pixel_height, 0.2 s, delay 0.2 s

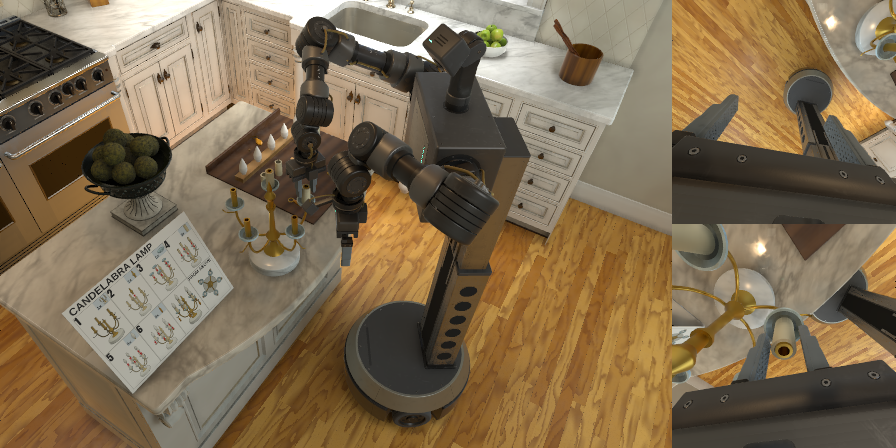R -53 1077 1160, -1 100 0, 85 1 53, 37. L 53 900 798, 0 100 0, -4 0 100, 110. Base. Camera 1341, 3 73 69, 100 -4 0

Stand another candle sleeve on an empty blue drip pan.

R305188271500500500507 L343240441 B500500500
